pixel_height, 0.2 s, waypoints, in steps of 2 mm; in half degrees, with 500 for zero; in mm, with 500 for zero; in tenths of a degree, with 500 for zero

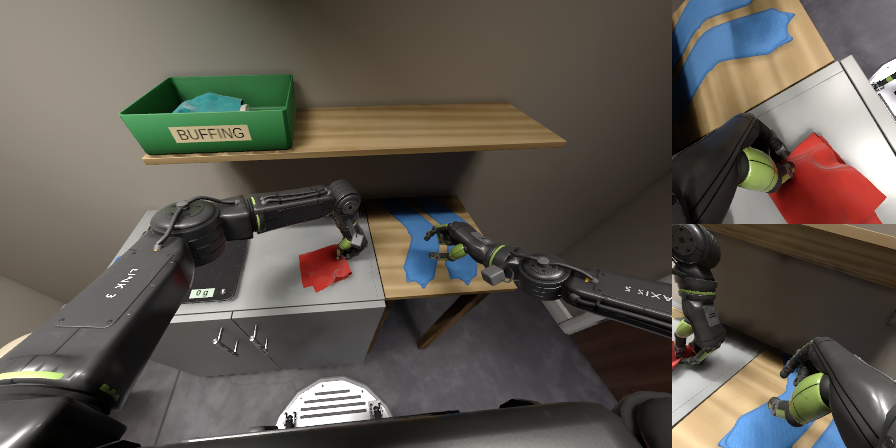R 246 472 345, -46 83 32, -17 -43 89, 17, tips 15 25 124, 15 69 125, 6 43 74, -10 40 66, -21 39 60. L 17 558 369, -46 88 -10, -85 -47 -23, 0, tips 16 -41 123, 17 -56 124, 7 -45 63, -11 -43 56, -22 -42 51. Base. Camera 1381, 0 74 67, 100 0 0

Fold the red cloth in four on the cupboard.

R430245455500500500501t500500500i500500500m500500500r500500499l501500500 L343258411499511500501t501494498i501507498m500500500r500500500l500500500 B500500500
